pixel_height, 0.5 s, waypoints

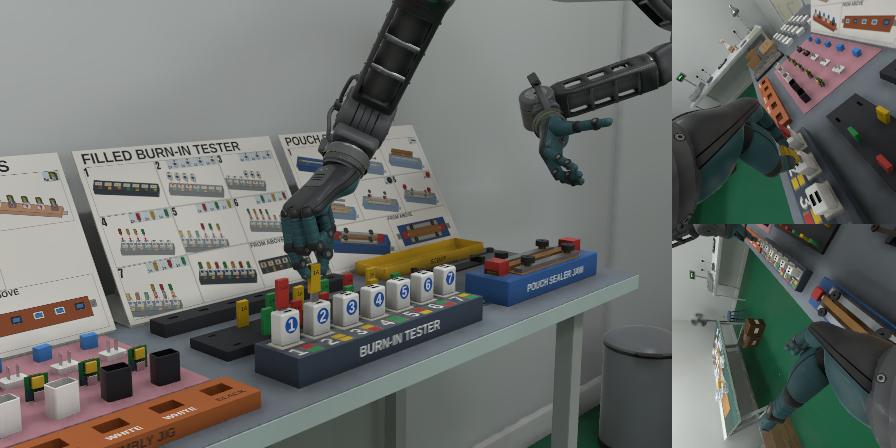R 451 134 1482, 58 -2 -81, -59 68 -43, 96, tips 15 -12 123, 21 106 124, 4 106 125, -13 107 122. L -32 260 1088, 8 99 -8, 73 0 68, 5, tips 16 -33 124, 16 -60 125, 6 -45 63, -10 -43 56. Base. Camera 391, 0 18 98, 100 0 0

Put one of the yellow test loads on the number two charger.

R588145257t500500500i500500500m500500500r500500500 L312269127500499500495t501487496i502513495m500500500r500500500 B500500500
